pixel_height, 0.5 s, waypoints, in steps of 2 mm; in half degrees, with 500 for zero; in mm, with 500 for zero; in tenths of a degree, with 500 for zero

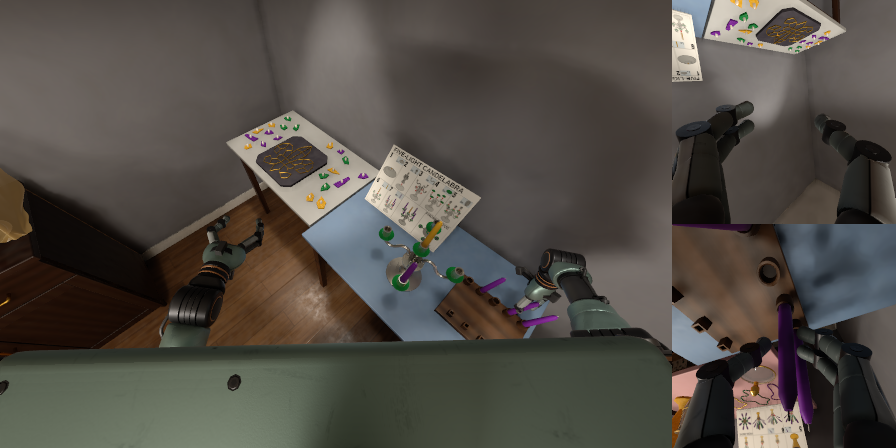R 644 797 171, 12 95 -29, 92 0 38, 28, tips 0 -23 146, 12 22 147, -12 22 146. L -253 506 324, 6 25 97, -98 -17 10, 68, tips 0 43 146, 12 -41 147, -12 -42 147. Base. Camera 1683, 0 84 54, 100 0 0

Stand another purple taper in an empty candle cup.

R524306443500500500490t500505500i500495500m500496500 L241222588500500500501t500500500i500500500m500500500 B500500500
